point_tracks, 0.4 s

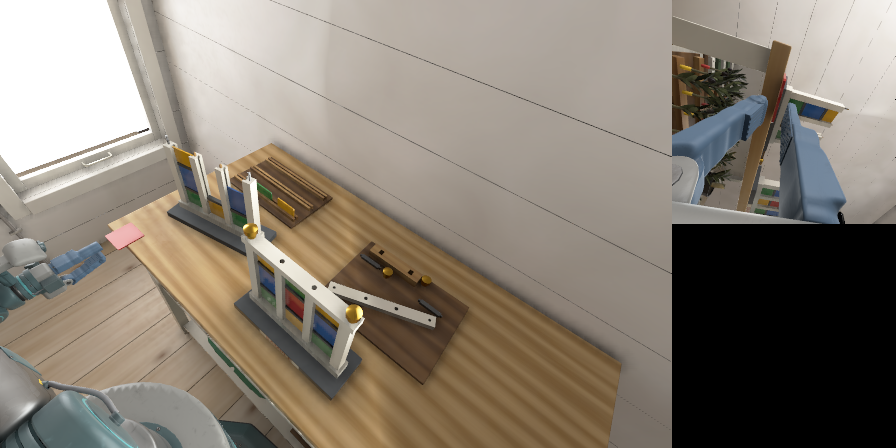R -645 67 865, 63 -52 58, 11 -67 -73, 22. Base. Camera 1500, 11 -67 -73
0: (43.9, 275.4, 0.796)
1: (98.6, 252.7, 0.880)
2: (91.8, 243.1, 0.849)
base: (0.000, 0.000, 0.000)

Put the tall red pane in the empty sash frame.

0: (45.3, 275.3, 0.796)
1: (99.8, 252.7, 0.881)
2: (93.1, 243.0, 0.851)
